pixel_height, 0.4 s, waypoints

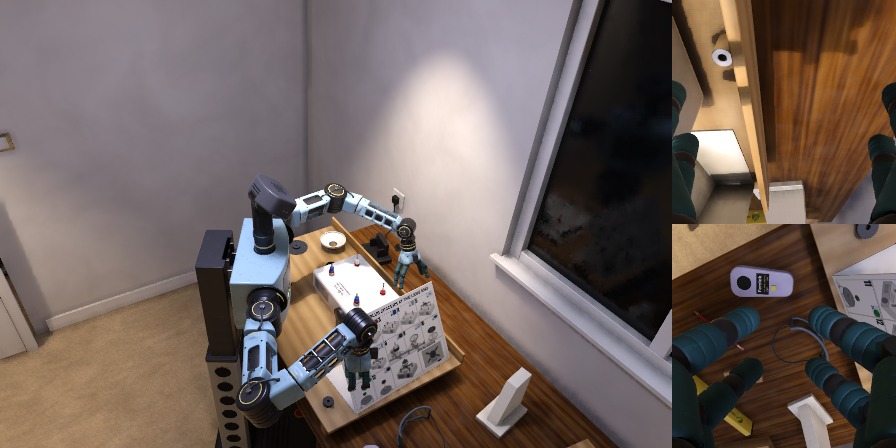R 85 1207 893, 0 100 0, -12 0 99, 27, tips 19 -22 131, 19 22 131, -19 22 131, -19 -22 131. L 338 1426 1541, 16 95 -26, 86 -1 51, 112, tips 19 65 131, 19 -65 131, -19 -65 131, -19 65 131. Base. Camera 1607, 2 60 80, 100 -3 0

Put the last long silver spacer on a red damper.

R355379400500500500501t500501500i500500500m500500500r500500499 L409279180505460506479t500487500i500512500m500513500r500488500 B500500500
